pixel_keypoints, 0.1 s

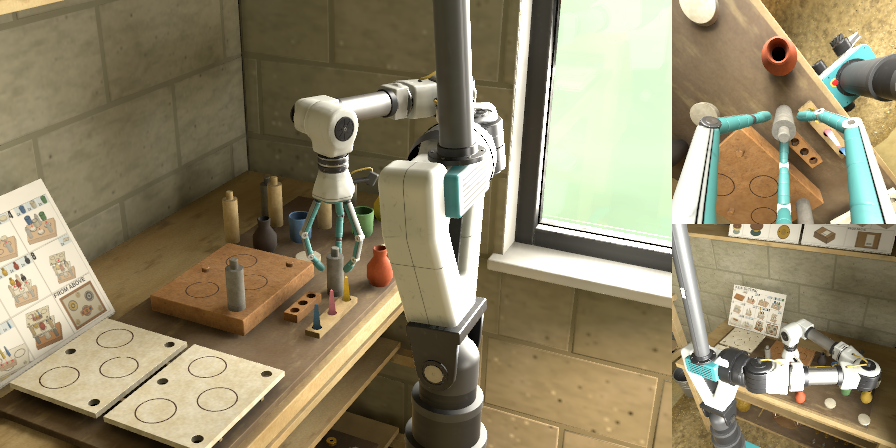R -2 78 1780, 2 91 41, -17 41 -90, 44, tips 0 -29 199, 25 15 199, -24 14 200. Base. Camera 887, -2 -91 -41

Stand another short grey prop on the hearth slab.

R497478501501550499496568503t500504500i496498500m505497500 B500500500
